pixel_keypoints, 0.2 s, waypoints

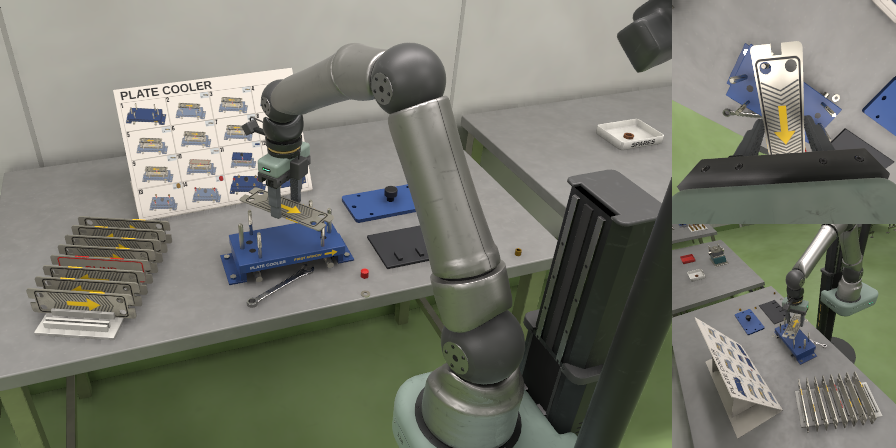R -100 -40 1302, -1 82 57, 53 -48 70, 57. Camera 856, 2 -82 -57

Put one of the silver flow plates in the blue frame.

R448390502446482502452455502
